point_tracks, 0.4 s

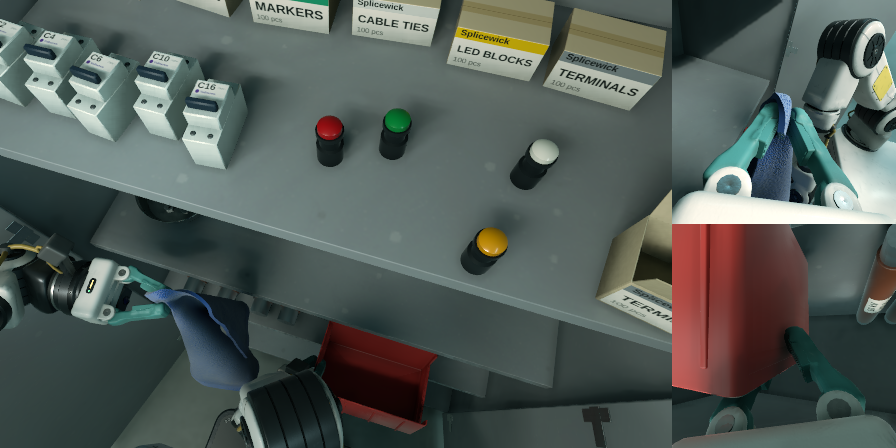R -41 286 880, 47 -20 86, -86 -30 41, 3. L -216 95 531, 99 15 -7, -16 90 -41, 2. Camera 1504, 0 -41 -91
0: (280.8, 395.6, 0.777)
1: (319.8, 366.0, 0.875)
2: (310.3, 361.1, 0.884)
10: (67.5, 284.7, 0.539)
11: (156.7, 309.1, 0.527)
12: (162.6, 291.7, 0.536)

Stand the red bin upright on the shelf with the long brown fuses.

0: (304.4, 356.0, 0.850)
1: (339.1, 327.9, 0.943)
2: (331.3, 324.0, 0.952)
10: (67.5, 284.6, 0.539)
11: (156.8, 308.4, 0.527)
12: (162.2, 292.6, 0.535)
